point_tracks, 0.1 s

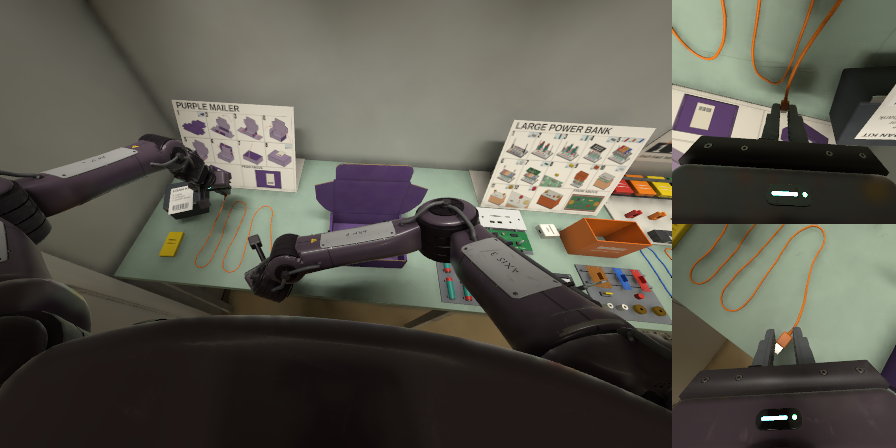R -199 115 654, -34 -2 94, 83 -48 29, 24. L -395 -116 797, -1 17 99, -99 11 -3, 10. Base. Head 6 58. Camera 697, 0 -52 -85
0: (269.3, 271.8, 0.541)
1: (259.8, 266.5, 0.648)
2: (273.5, 258.5, 0.660)
10: (205.1, 177.9, 0.678)
11: (219.6, 190.7, 0.796)
12: (228.2, 189.9, 0.797)
base: (0.000, 0.000, 0.000)
head: (0.099, 1.021)

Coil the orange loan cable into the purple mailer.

0: (270.3, 262.5, 0.505)
1: (261.6, 255.8, 0.612)
2: (268.2, 251.8, 0.619)
10: (190.5, 174.3, 0.623)
11: (212.6, 187.3, 0.742)
12: (218.5, 186.3, 0.742)
head: (0.097, 1.020)
